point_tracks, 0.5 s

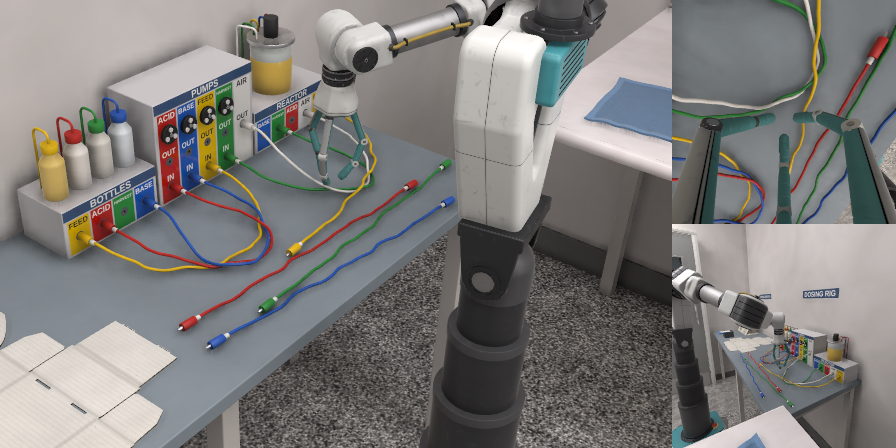R -11 -97 1869, -7 81 58, 67 47 -58, 29, tips 0 -21 199, 18 11 200, -18 11 200. Base. Camera 1795, 3 -83 -55
0: (333.6, 119.1, 1.799)
1: (321.2, 167.7, 1.883)
2: (337.8, 178.6, 1.854)
3: (0.000, -0.021, 0.199)
4: (0.018, 0.011, 0.200)
5: (-0.018, 0.011, 0.200)
base: (0.000, 0.000, 0.000)

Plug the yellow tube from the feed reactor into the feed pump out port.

0: (328.8, 144.8, 1.738)
1: (315.8, 197.4, 1.813)
2: (338.6, 204.4, 1.795)
3: (0.000, -0.020, 0.199)
4: (0.019, 0.010, 0.200)
5: (-0.019, 0.011, 0.200)
